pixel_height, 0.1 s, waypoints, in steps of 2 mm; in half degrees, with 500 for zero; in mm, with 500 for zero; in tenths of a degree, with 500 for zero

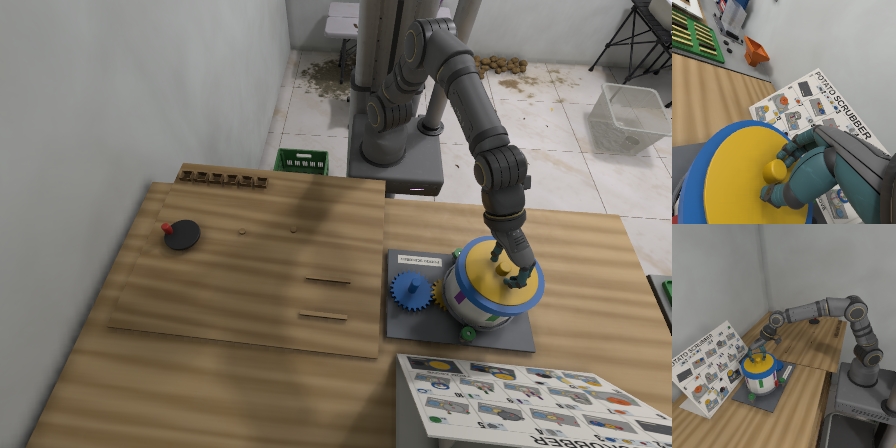R 328 595 268, 4 100 0, 41 -2 -91, 35, tips 13 15 105, 18 64 106, 3 62 106. Base. Camera 1621, 0 85 53, 100 0 0

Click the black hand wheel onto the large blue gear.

R503267513500500500506t500496500i500503500m500504500
